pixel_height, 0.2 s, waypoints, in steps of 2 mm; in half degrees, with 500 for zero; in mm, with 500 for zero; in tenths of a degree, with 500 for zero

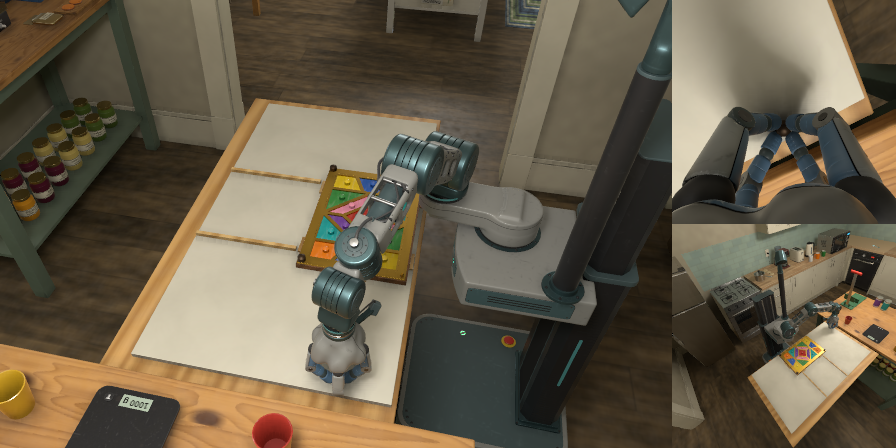R 3 1008 606, 0 100 0, -1 0 -100, 15, tips 0 -18 157, 17 0 157, 0 16 157, -17 0 157. Base. Camera 1894, 0 70 72, 100 0 0

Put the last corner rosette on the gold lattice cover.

R348357446500500500486t500506498i490500495m500489495r511500495
